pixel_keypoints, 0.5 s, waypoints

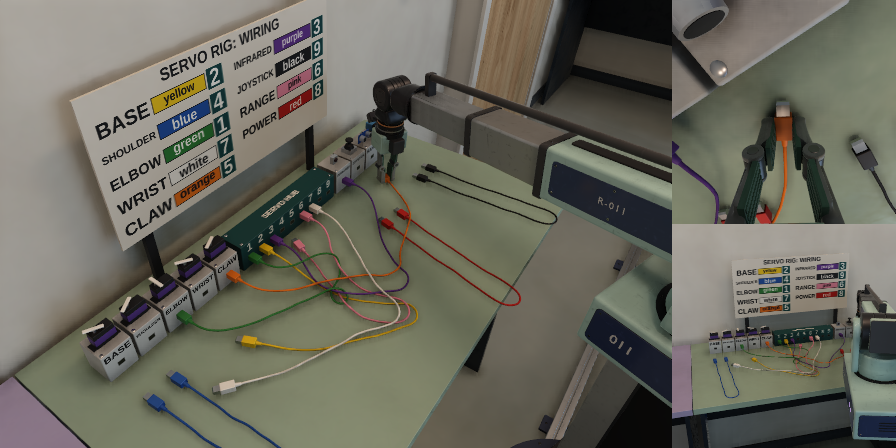R 127 -125 1358, -1 76 66, 90 -27 33, 15. Base. Camera 1608, 1 -76 -65

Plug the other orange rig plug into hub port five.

R551334465545400469551397466 B500500500
